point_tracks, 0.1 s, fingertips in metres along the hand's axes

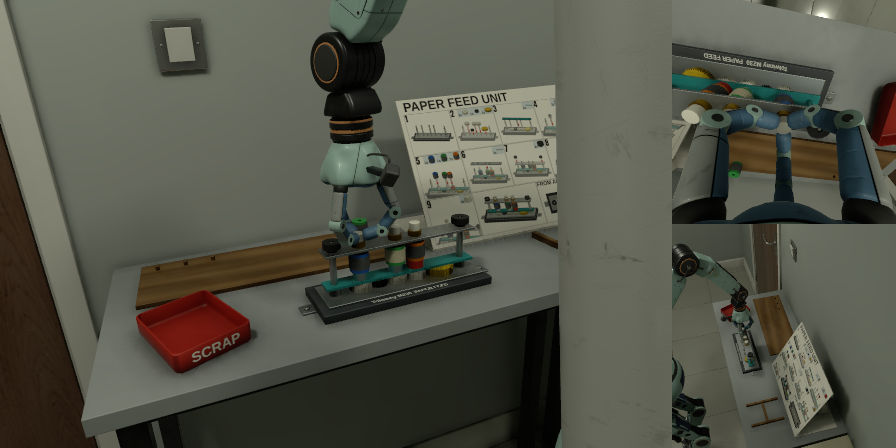R 33 24 698, 7 94 33, -100 6 4, 12, tips 0 -14 132, 11 6 132, -13 7 132. Base. Camera 357, -7 -94 -34
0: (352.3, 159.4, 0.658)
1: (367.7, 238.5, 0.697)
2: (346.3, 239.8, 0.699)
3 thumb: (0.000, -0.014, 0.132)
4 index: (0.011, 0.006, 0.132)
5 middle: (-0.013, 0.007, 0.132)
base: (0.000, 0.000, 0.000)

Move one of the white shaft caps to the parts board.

0: (352.7, 156.7, 0.657)
1: (364.1, 236.3, 0.697)
2: (350.6, 237.1, 0.698)
3 thumb: (0.000, 0.000, 0.121)
4 index: (-0.008, -0.004, 0.114)
5 middle: (0.008, -0.005, 0.114)
